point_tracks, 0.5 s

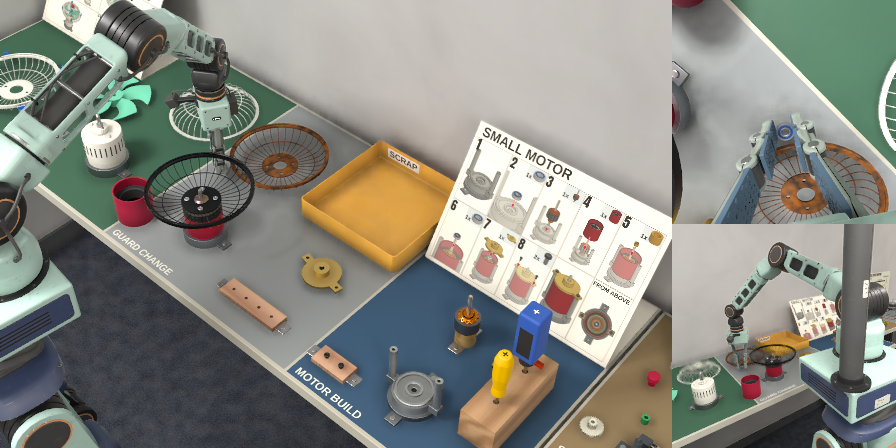R -256 -138 2110, 1 72 69, -28 -66 69, 20. Base. Camera 1418, -1 -72 -70
0: (212.7, 116.4, 2.027)
1: (219.9, 165.8, 2.096)
2: (216.3, 154.5, 2.124)
base: (0.000, 0.000, 0.000)

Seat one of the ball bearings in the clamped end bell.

0: (213.7, 74.6, 1.955)
1: (219.9, 124.4, 2.031)
2: (218.1, 118.8, 2.045)
